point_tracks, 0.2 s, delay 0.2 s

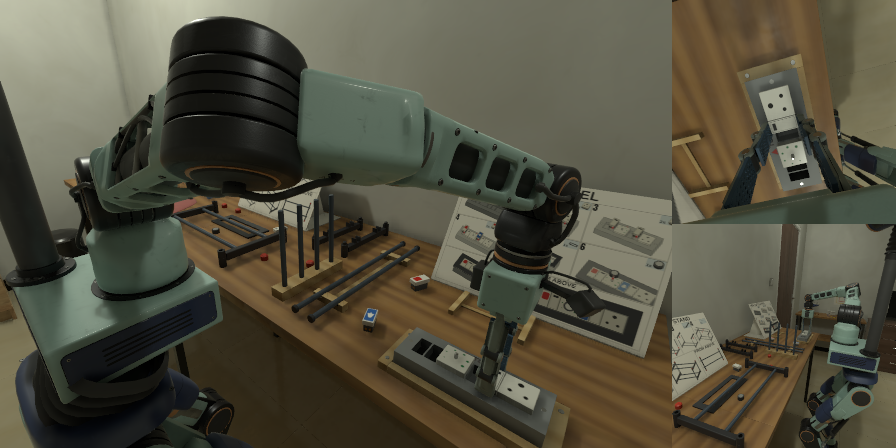R 236 220 493, -2 93 36, -66 26 -71, 44. Base. Camera 445, 1 -93 -36
0: (508.3, 301.5, 0.449)
1: (498.1, 357.1, 0.515)
2: (484.6, 381.4, 0.470)
base: (0.000, 0.000, 0.000)

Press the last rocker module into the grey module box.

0: (509.3, 300.2, 0.447)
1: (499.9, 352.9, 0.519)
2: (483.0, 383.3, 0.464)
